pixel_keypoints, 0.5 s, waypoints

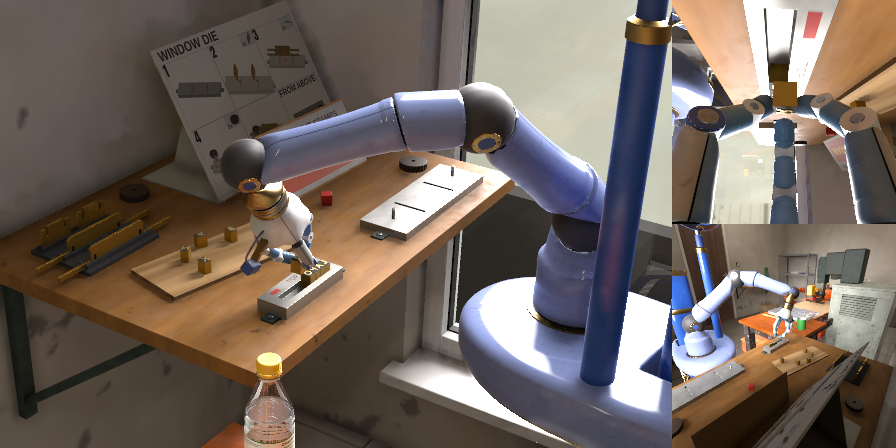R -56 48 1749, 27 51 82, -54 -62 56, 15, tips 0 -17 147, 15 10 147, -10 6 144. Base. Camera 911, 2 -89 -45

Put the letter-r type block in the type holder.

R440490502469557503463543498t500506498i494493497m500500500 B500500500
